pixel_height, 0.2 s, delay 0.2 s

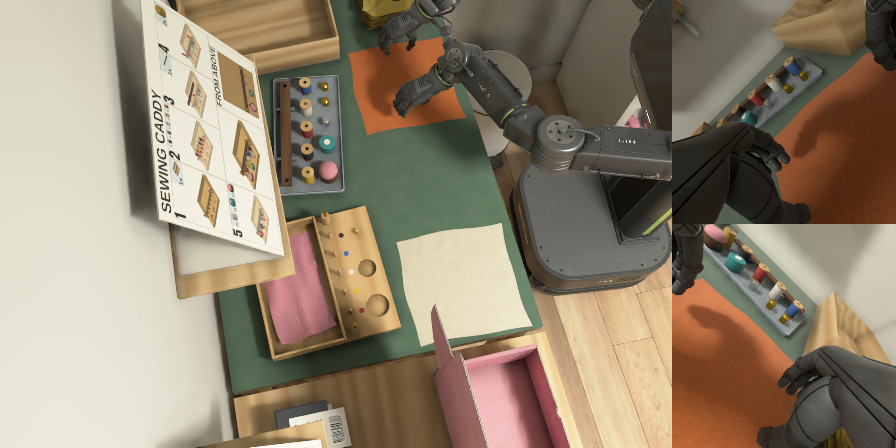R 97 1414 1018, -3 100 -1, -98 -4 -18, 44, tips 13 12 105, 18 68 106, 4 68 105, -10 68 102, -23 70 92. L 127 1414 857, -3 100 -1, 98 3 18, 44, tips 13 -11 104, 17 -68 106, 4 -68 105, -10 -68 102, -23 -70 92. Base. Camera 1458, -4 93 36, 100 4 0

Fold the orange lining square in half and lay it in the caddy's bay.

R397053018500500500499t500500500i500500500m500499500r500500500l500501500 L410107018500500501501t500501499i500500500m500500500r500500500l500499500 B500500500
